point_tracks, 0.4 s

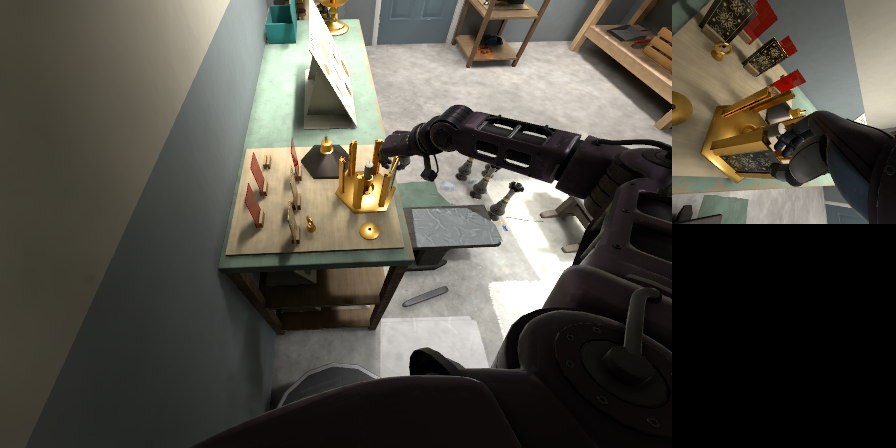R 143 -146 672, 15 28 95, -90 -37 25, 15, tips 13 25 104, 20 53 105, 5 53 105, -9 34 53, -19 34 48. Base. Head -18 56. Camera 623, 0 -56 -83
0: (395.5, 136.0, 0.558)
1: (399.1, 166.4, 0.668)
2: (385.8, 162.0, 0.676)
3: (0.013, 0.025, 0.104)
4: (0.020, 0.053, 0.105)
5: (0.005, 0.053, 0.105)
6: (-0.009, 0.034, 0.053)
7: (-0.019, 0.034, 0.048)
base: (0.000, 0.000, 0.000)
head: (-0.313, 0.979)

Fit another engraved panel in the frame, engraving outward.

0: (372.2, 126.9, 0.527)
1: (376.7, 167.3, 0.631)
2: (362.7, 163.2, 0.639)
3: (0.012, 0.025, 0.104)
4: (0.020, 0.053, 0.106)
6: (-0.009, 0.034, 0.055)
7: (-0.018, 0.034, 0.049)
head: (-0.311, 0.979)
